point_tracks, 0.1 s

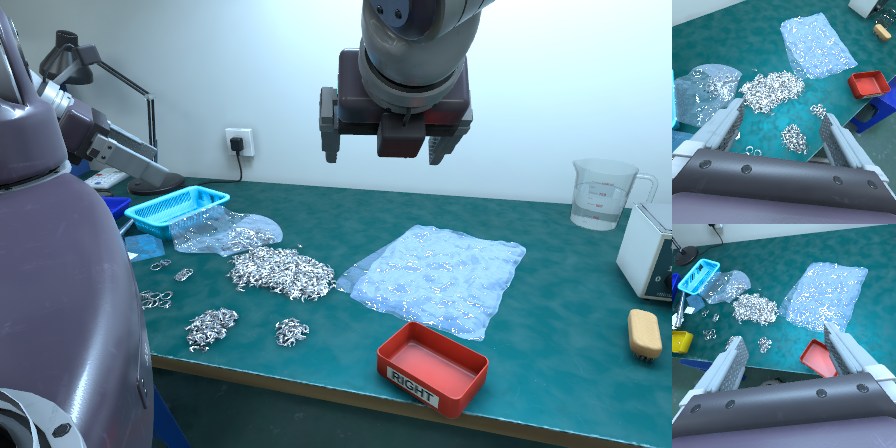R 48 -78 423, -1 24 97, 100 2 1, 94. L -273 -89 618, 67 40 63, 48 41 -77, 94. Camera 464, -2 -90 -44
0: (403.3, 76.3, 0.307)
1: (326.4, 144.6, 0.423)
2: (439.5, 147.0, 0.424)
10: (61.1, 117.3, 0.543)
11: (155.1, 174.9, 0.574)
12: (144.1, 151.6, 0.662)

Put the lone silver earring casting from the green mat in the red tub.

0: (417.1, 76.1, 0.301)
1: (337.7, 145.0, 0.418)
2: (452.7, 148.2, 0.417)
10: (98.0, 121.3, 0.564)
11: (188.8, 174.4, 0.607)
12: (161.1, 160.4, 0.688)
